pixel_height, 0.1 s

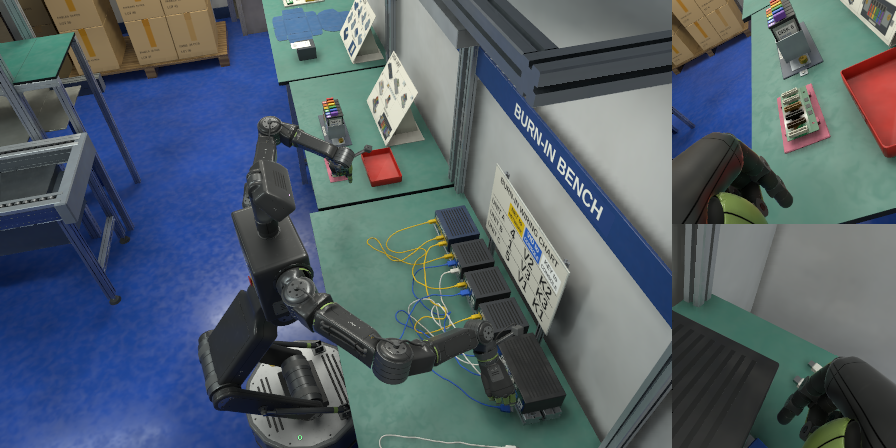R 373 1420 702, 26 97 4, 17 0 -98, 20, tips 14 22 124, 15 72 126, 6 44 74, -10 40 66, -21 39 60. L -60 1327 1597, 15 99 7, 37 0 -93, 9, tips 15 -30 124, 15 -64 125, 6 -43 74, -10 -41 66, -21 -39 60. Base. Camera 1498, -6 70 71, 100 8 0

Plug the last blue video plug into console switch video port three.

R505393078500500500498t501503500i500498500m500500499l500500500 L347177171500500500499t500500500i500500500m500500500l500500500 B500500500
